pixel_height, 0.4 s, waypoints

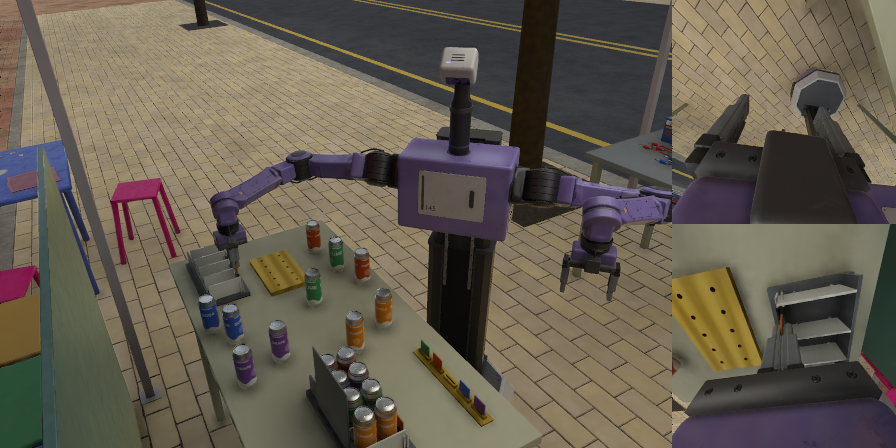R -384 948 1452, 0 100 0, -89 0 -45, 3. L 568 826 1068, 0 100 0, -92 0 39, 94. Base. Camera 1057, -3 49 87, 100 6 0

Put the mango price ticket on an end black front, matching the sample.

R236264100500501500497 L585289230 B500500500
